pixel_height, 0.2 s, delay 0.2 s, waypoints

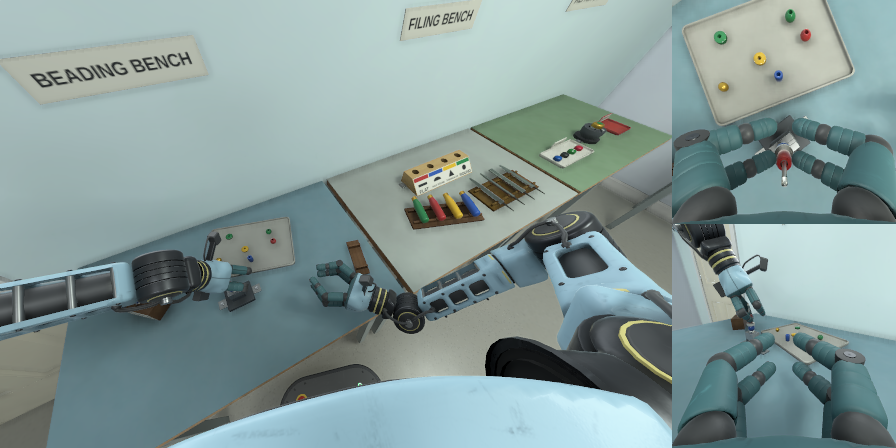R -42 518 230, -93 0 37, 37 1 93, 18, tips 19 -17 132, 19 17 131, -19 17 131, -19 -17 131. L -261 532 242, 7 91 42, 99 0 -15, 12, tips 19 15 109, 19 -14 109, -19 -15 109, -19 16 109. Base. Camera 616, 0 79 61, 100 0 0

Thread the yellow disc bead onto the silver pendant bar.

R318277098500500500501t500499500i500500501m500500500r500500500 L231273093500500500505t500501500i500498500m500499500r500501500 B500500500
